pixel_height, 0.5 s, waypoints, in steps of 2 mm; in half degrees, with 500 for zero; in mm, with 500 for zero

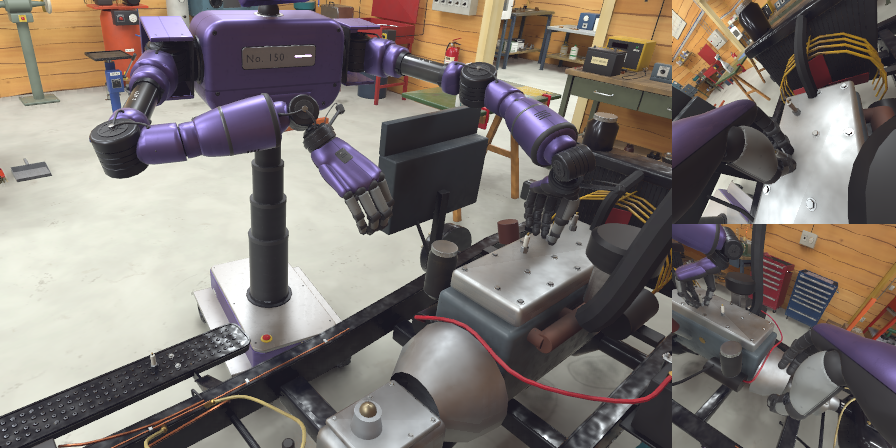R 123 657 1291, 24 95 19, 69 -3 -72, 66, tips 26 36 218, 37 128 220, 7 128 219, -22 129 212, -48 132 191. L 736 783 1442, 0 100 0, -29 0 -96, 9, tips 27 -63 217, 37 -97 220, 7 -100 220, -22 -93 212, -48 -97 191. Camera 1677, 2 47 88, 100 -5 0

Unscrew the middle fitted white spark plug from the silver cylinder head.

R367213510500500500501t500499500i500499500m500500500l500500500 L552234447500535500507t500504500i500496500m500495500r500496500l500496500
